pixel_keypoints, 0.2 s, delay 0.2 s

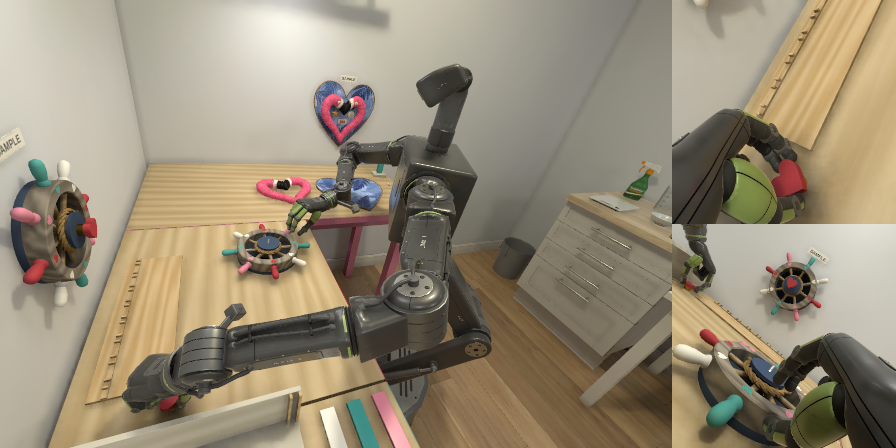R -129 19 979, -57 82 -1, -47 -34 -81, 32, tips 15 24 124, 23 70 125, 7 71 125, -10 41 66, -21 39 60. L -300 309 537, -15 84 52, 95 26 -14, 28, tips 14 -22 124, 24 -67 126, 6 -64 125, -10 -40 63, -21 -40 56. Base. Camera 609, 15 -84 -52

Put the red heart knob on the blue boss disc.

R481462500463510496456504504t500500500l499500499 L329644489347715496329709486t501489498i499508498m500503499r500500496l500500498 B500500500
